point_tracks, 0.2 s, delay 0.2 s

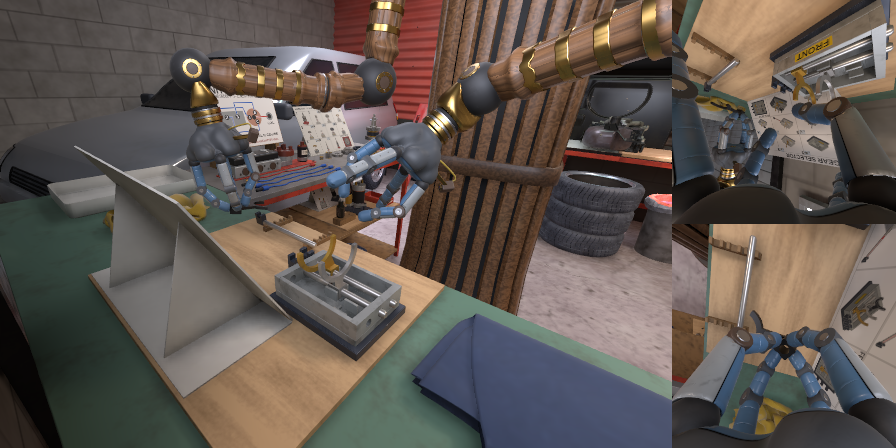R -237 -52 724, 18 90 39, -93 29 -24, 21, tips 0 -18 178, 19 0 178, 0 23 178, -18 1 179. L 39 -42 580, -72 65 24, 59 76 -29, 39, tips 0 29 179, 146 0 158, 0 -30 179, -146 0 158. Base. Camera 395, 3 -91 -42
0: (218.2, 150.5, 0.677)
1: (243.6, 198.6, 0.729)
2: (226.0, 203.3, 0.719)
3: (0.000, -0.018, 0.178)
4: (0.019, 0.000, 0.178)
5: (0.000, 0.023, 0.178)
6: (-0.018, 0.001, 0.179)
10: (404.5, 156.5, 0.551)
11: (365.0, 212.6, 0.571)
12: (346.1, 189.6, 0.588)
13: (0.000, 0.029, 0.179)
14: (0.146, 0.000, 0.158)
15: (0.000, -0.030, 0.179)
16: (-0.146, 0.000, 0.158)
base: (0.000, 0.000, 0.000)

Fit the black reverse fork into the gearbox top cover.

0: (240.0, 114.8, 0.661)
1: (259.2, 168.3, 0.672)
2: (248.1, 171.0, 0.676)
3: (0.000, 0.005, 0.163)
4: (-0.015, 0.000, 0.154)
5: (0.000, -0.012, 0.155)
6: (0.018, 0.000, 0.153)
10: (404.7, 156.5, 0.551)
11: (365.2, 212.5, 0.571)
12: (346.3, 189.5, 0.588)
